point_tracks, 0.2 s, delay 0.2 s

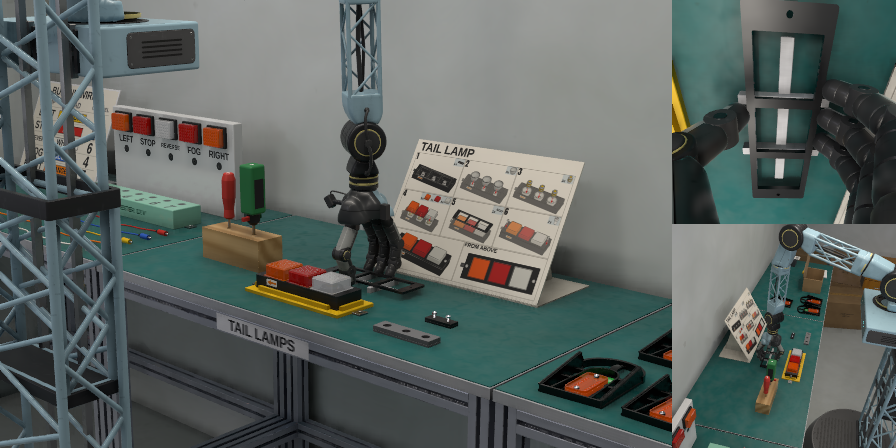R 60 97 2309, 2 97 26, 69 -20 70, 66, tips 0 -46 176, 30 44 178, 0 43 178, -30 43 178. Camera 669, 0 -97 -24
0: (363.2, 213.9, 2.279)
1: (349.8, 274.8, 2.279)
2: (377.7, 265.3, 2.339)
3: (0.000, -0.046, 0.176)
4: (0.030, 0.044, 0.178)
5: (0.000, 0.043, 0.178)
6: (-0.030, 0.043, 0.178)

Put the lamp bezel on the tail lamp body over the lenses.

0: (362.3, 204.2, 2.273)
1: (351.4, 264.4, 2.280)
2: (374.5, 256.7, 2.329)
3: (0.000, -0.030, 0.173)
4: (0.030, 0.035, 0.177)
5: (0.000, 0.035, 0.177)
6: (-0.030, 0.034, 0.177)
